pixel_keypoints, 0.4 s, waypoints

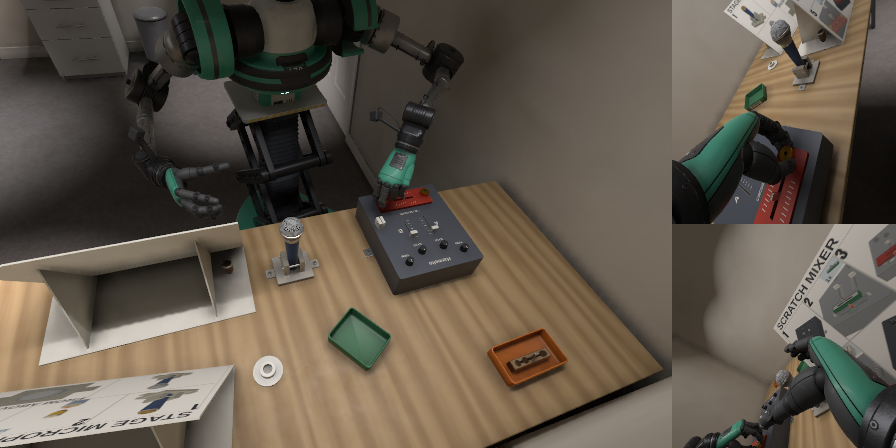R -250 -86 750, 100 -8 -4, 3 76 -65, 96, tips 15 -12 123, 21 106 124, 4 106 125, -13 107 122, -28 104 102. L 124 -69 923, -7 65 76, 45 -66 61, 16, tips 16 -31 124, 24 -62 125, 6 -63 125, -10 -43 56, -22 -41 51. Base. Camera 744, 8 -65 -76

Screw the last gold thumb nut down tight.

R329446500 L555406500550459489543461507t500484495i498508497m500508497r500500500l500500500 B500500500
